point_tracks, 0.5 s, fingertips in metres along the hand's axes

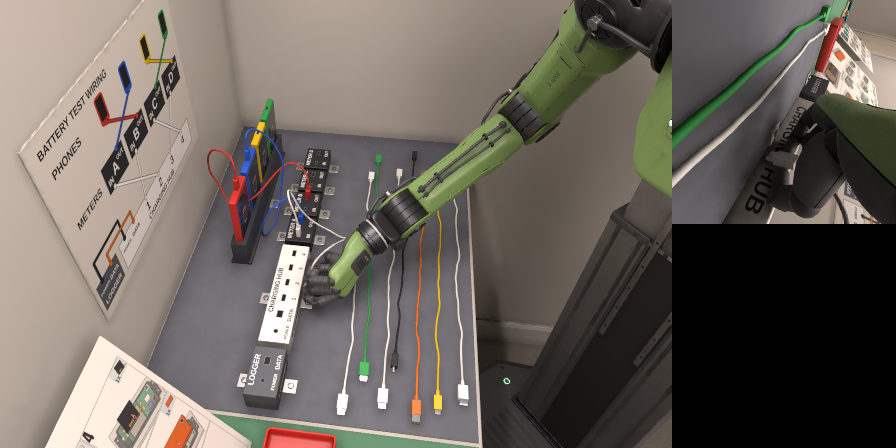R -63 106 999, -91 17 38, -11 78 -61, 9, tips 18 29 107, 18 62 109, 6 44 64, -10 43 57. Base. Camera 824, 0 -69 -73
0: (362.1, 272.4, 0.954)
1: (301.4, 274.9, 1.008)
2: (299.1, 288.5, 0.990)
3 thumb: (0.018, 0.029, 0.107)
4 index: (0.018, 0.062, 0.109)
5 middle: (0.006, 0.044, 0.064)
6 ring: (-0.010, 0.043, 0.057)
base: (0.000, 0.000, 0.000)

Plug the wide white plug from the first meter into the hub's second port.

0: (363.1, 270.3, 0.950)
1: (302.2, 273.4, 1.004)
2: (300.0, 286.3, 0.987)
3 thumb: (0.017, 0.032, 0.107)
4 index: (0.018, 0.059, 0.108)
5 middle: (0.007, 0.044, 0.069)
6 ring: (-0.010, 0.041, 0.061)
